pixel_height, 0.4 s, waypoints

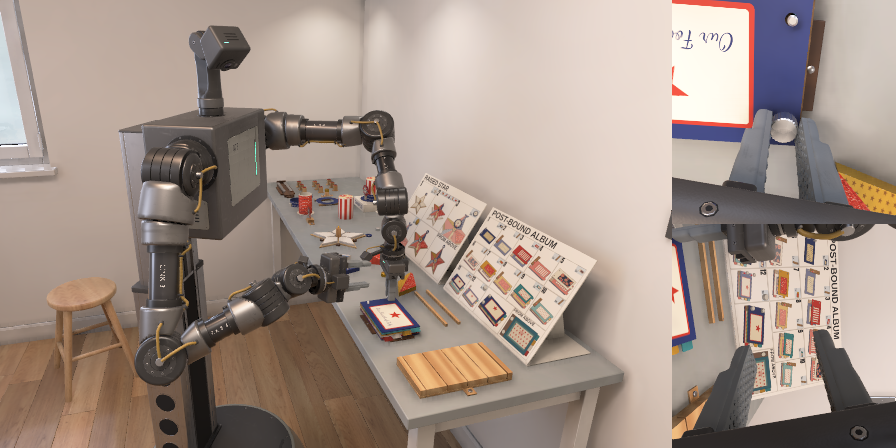R 76 535 1109, 83 16 54, 8 -98 17, 43. L 167 687 1292, 0 100 0, -14 0 99, 19. Base. Camera 731, 0 34 94, 100 -1 0

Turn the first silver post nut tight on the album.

R363273196 L390293044500498500515 B500500500
